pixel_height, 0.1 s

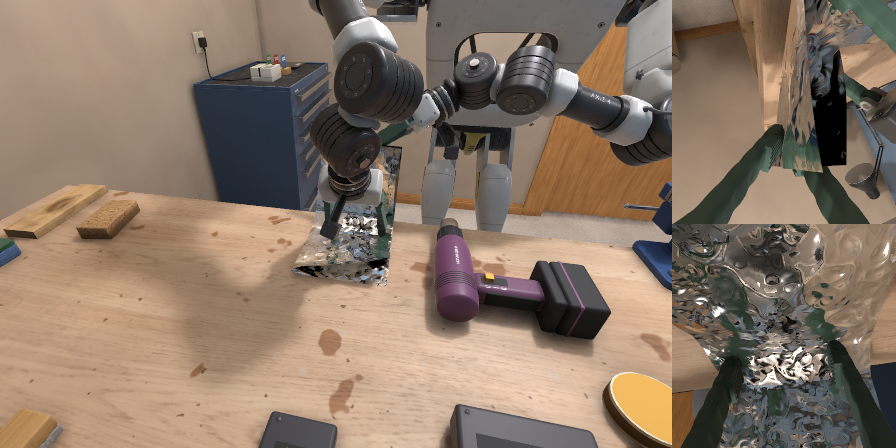R 36 370 547, 10 87 49, -98 0 21, 89. L 43 254 625, -85 51 -8, -18 -44 -88, 1. Camera 391, -1 56 83, 100 1 0

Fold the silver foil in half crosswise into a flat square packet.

R355223020500500500499 L356153145511501497499
